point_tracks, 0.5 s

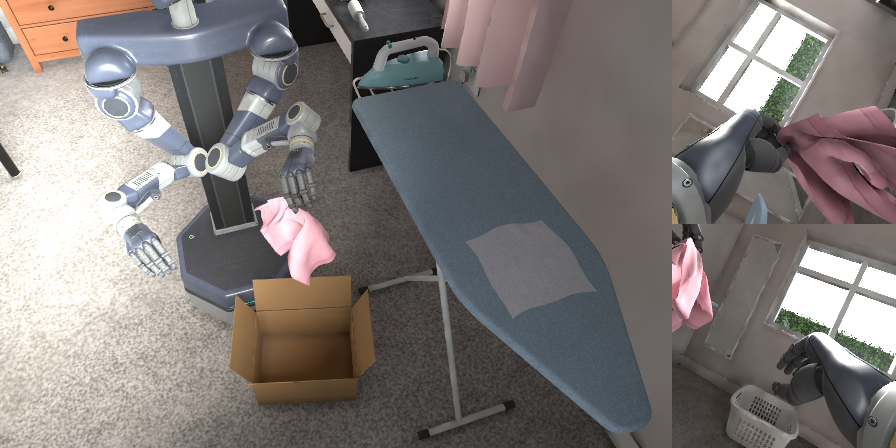R -413 104 1226, 60 78 18, 32 -2 -95, 18, tips 15 30 124, 21 63 126, 4 63 125, -12 64 122, -28 66 109. L -84 -42 1161, 24 97 10, 32 -17 93, 0, tips 22 -51 120, 20 -68 125, 6 -46 125, -12 -53 122, -27 -55 109. Camera 1821, 0 -64 -77
0: (137.1, 227.3, 1.205)
1: (169.5, 264.3, 1.244)
2: (169.4, 265.2, 1.208)
3: (0.015, 0.030, 0.124)
4: (0.021, 0.063, 0.126)
5: (0.004, 0.063, 0.125)
6: (-0.012, 0.064, 0.122)
7: (-0.028, 0.066, 0.109)
10: (286.9, 155.3, 1.149)
11: (301.0, 204.6, 1.170)
12: (297.7, 205.8, 1.151)
13: (0.022, -0.051, 0.120)
14: (0.020, -0.068, 0.125)
15: (0.006, -0.046, 0.125)
16: (-0.012, -0.053, 0.122)
17: (-0.027, -0.055, 0.109)

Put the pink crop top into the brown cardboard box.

0: (137.9, 228.8, 1.209)
1: (170.1, 265.7, 1.249)
2: (170.1, 266.6, 1.213)
4: (0.021, 0.064, 0.126)
7: (-0.028, 0.066, 0.110)
10: (287.2, 157.2, 1.154)
11: (301.2, 206.2, 1.174)
12: (298.0, 207.4, 1.156)
13: (0.019, -0.067, 0.111)
14: (0.020, -0.056, 0.121)
15: (0.005, -0.038, 0.120)
16: (-0.012, -0.054, 0.122)
17: (-0.027, -0.056, 0.109)
